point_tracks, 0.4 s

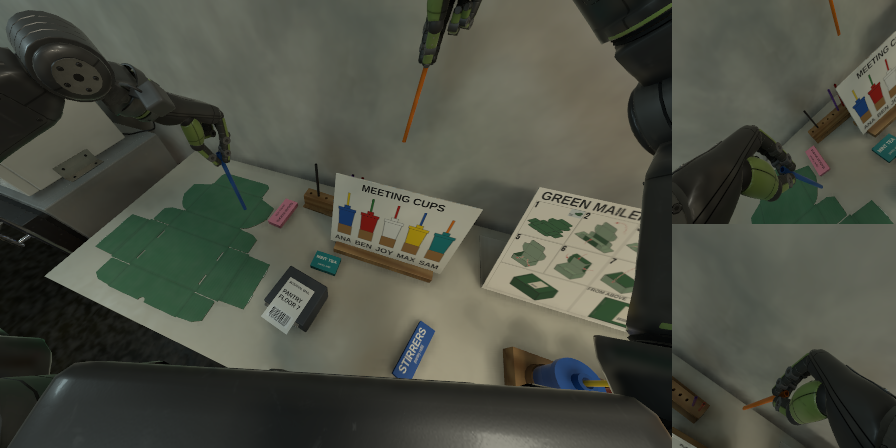R 161 -293 390, 1 59 81, 30 -77 56, 0, tips 15 38 124, 24 50 125, 6 55 125, -10 42 59, -21 40 54. L -236 -136 455, -1 58 82, -48 71 -51, 0, tips 15 -37 125, 24 -51 126, 6 -53 125, -10 -42 60, -22 -40 55. Base. Head 3 54. Camera 631, 0 -59 -81
0: (457.4, -54.9, 0.293)
1: (427.1, 56.8, 0.385)
2: (427.9, 52.7, 0.396)
3: (0.015, 0.038, 0.124)
4: (0.024, 0.050, 0.125)
5: (0.006, 0.055, 0.125)
6: (-0.010, 0.042, 0.059)
7: (-0.021, 0.040, 0.054)
10: (187.7, 93.7, 0.357)
11: (215.1, 158.6, 0.449)
12: (222.7, 153.0, 0.460)
13: (0.015, -0.037, 0.125)
14: (0.024, -0.051, 0.126)
15: (0.006, -0.053, 0.125)
16: (-0.010, -0.042, 0.060)
17: (-0.022, -0.040, 0.055)
base: (0.000, 0.000, 0.000)
head: (0.051, 0.941)

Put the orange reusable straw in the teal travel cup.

0: (468.6, -44.7, 0.298)
1: (436.2, 63.3, 0.389)
2: (436.6, 59.1, 0.400)
3: (0.015, 0.043, 0.123)
4: (0.024, 0.049, 0.125)
5: (0.006, 0.051, 0.123)
6: (-0.010, 0.041, 0.060)
10: (188.2, 93.6, 0.357)
11: (215.5, 158.4, 0.450)
12: (222.9, 152.9, 0.460)
13: (0.016, -0.042, 0.124)
14: (0.023, -0.049, 0.124)
15: (0.006, -0.050, 0.124)
17: (-0.021, -0.040, 0.054)
